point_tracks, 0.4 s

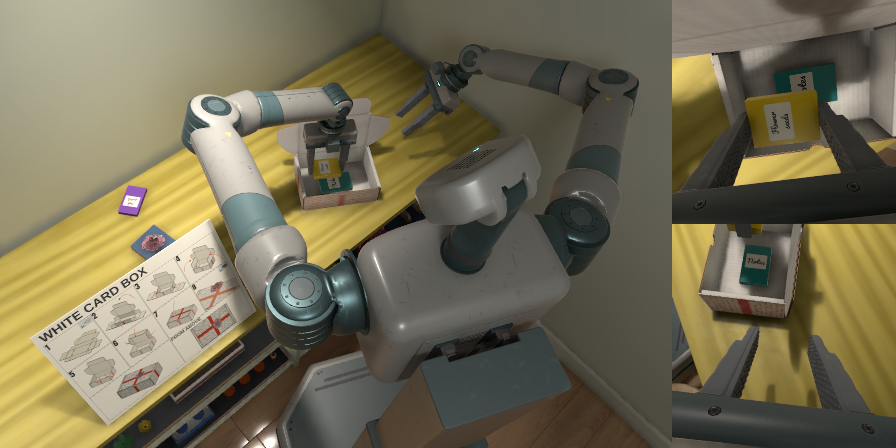R 190 -284 1576, -63 49 60, -19 -85 50, 56. L -27 -156 1542, -9 50 86, 98 -13 17, 74. Base. Camera 1367, 8 -50 -86
0: (434.9, 93.5, 1.504)
1: (406.7, 131.3, 1.557)
2: (399.8, 110.6, 1.595)
10: (328.5, 138.3, 1.438)
11: (342.0, 163.9, 1.550)
12: (308.0, 167.8, 1.534)
base: (0.000, 0.000, 0.000)

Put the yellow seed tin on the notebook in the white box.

0: (434.8, 93.4, 1.503)
1: (406.7, 131.2, 1.556)
2: (399.8, 110.4, 1.594)
10: (342.7, 135.6, 1.449)
11: (354.6, 161.0, 1.560)
12: (322.5, 165.0, 1.545)
